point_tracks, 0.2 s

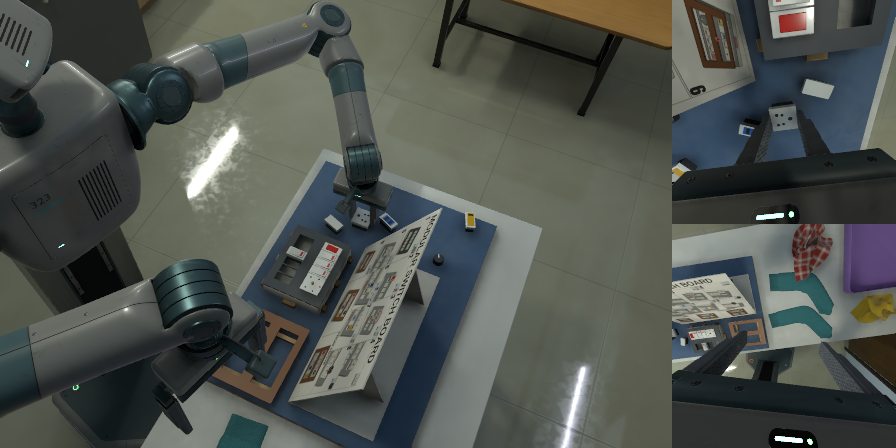R -158 224 873, -3 56 83, -65 62 -44, 128. L 66 -20 1563, 4 42 91, -92 -35 20, 44. Base. Camera 2133, 3 -56 -83
0: (209.1, 351.1, 0.774)
1: (258.5, 347.3, 0.906)
2: (179.7, 425.5, 0.841)
10: (361.8, 192.6, 1.454)
11: (350.0, 210.5, 1.569)
12: (373.9, 219.3, 1.557)
base: (0.000, 0.000, 0.000)

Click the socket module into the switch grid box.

0: (209.1, 350.8, 0.774)
1: (258.5, 347.2, 0.906)
2: (179.8, 425.3, 0.841)
10: (362.1, 190.5, 1.448)
11: (352.6, 209.4, 1.562)
12: (371.9, 216.9, 1.551)
